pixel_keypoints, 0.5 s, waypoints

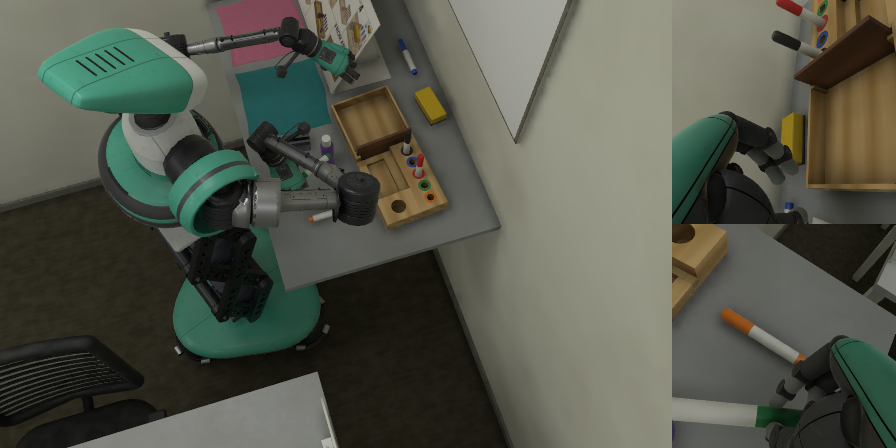R -96 -127 1871, 15 -2 99, 39 92 -4, 2, tips 13 34 124, 20 59 126, 7 44 66, -10 41 59, -20 38 54. L 28 -422 1943, 39 9 92, -79 -48 38, 27, tips 15 -26 124, 24 -68 126, 6 -67 125, -10 -40 66, -21 -39 60. Base. Camera 1761, -4 -40 -92

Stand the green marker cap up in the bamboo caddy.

R480426486483416485482424487t505523491i500476489m500500500r500500500l500500500 L492257500503273499514280501t500500500i500500500m500500500r500500500l500501499 B500500500
